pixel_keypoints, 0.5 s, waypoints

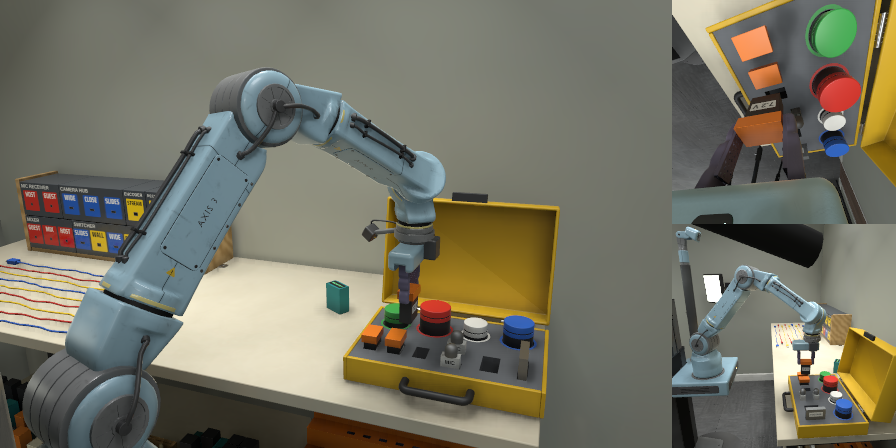R 138 111 985, 1 96 28, 42 -26 87, 44. Base. Camera 544, -2 -96 -27

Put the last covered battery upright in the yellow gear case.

R588538506583641510589624502 B500500500
